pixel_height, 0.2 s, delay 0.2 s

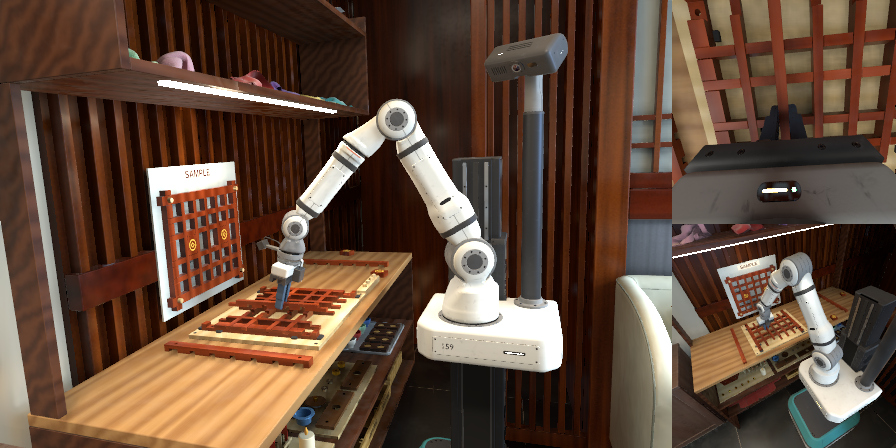R -171 410 1280, -24 97 8, 31 0 95, 13. Base. Camera 455, -1 15 99, 100 5 0

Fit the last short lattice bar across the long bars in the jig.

R280304040500500500487 B500500500
